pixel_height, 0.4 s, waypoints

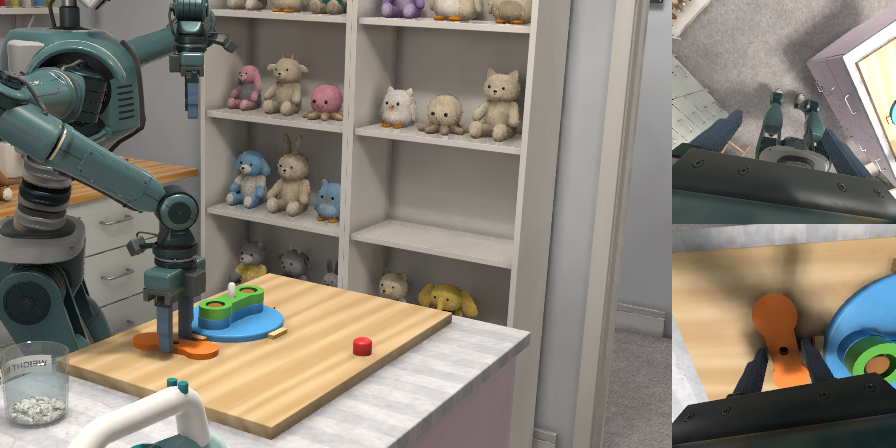R -234 547 1429, -1 100 0, 37 0 93, 47. L -297 269 2047, 0 100 0, 19 0 -98, 110. Base. Camera 585, 1 24 97, 100 -3 0

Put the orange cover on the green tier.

R175339035 L190108316 B500500500
